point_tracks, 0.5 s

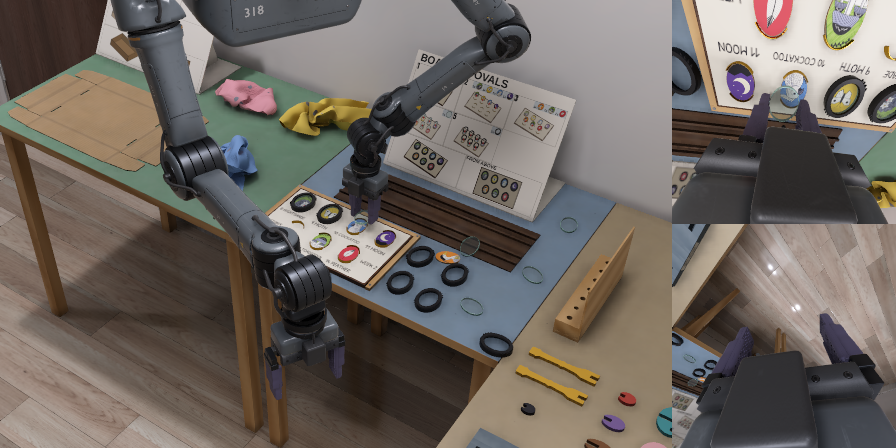R -48 247 1458, 0 77 63, -90 27 -33, 94. L 66 -25 2096, 0 78 62, -80 -38 47, 39. Base. Camera 1361, 0 -77 -63
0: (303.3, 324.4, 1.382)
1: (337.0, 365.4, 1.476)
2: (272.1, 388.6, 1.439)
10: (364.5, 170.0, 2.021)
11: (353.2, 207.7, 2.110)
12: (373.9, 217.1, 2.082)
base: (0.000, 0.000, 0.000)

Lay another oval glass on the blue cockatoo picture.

0: (303.5, 324.3, 1.382)
1: (337.2, 365.3, 1.477)
2: (272.4, 388.5, 1.439)
10: (356.8, 176.3, 2.028)
11: (346.9, 213.7, 2.117)
12: (365.8, 221.8, 2.093)
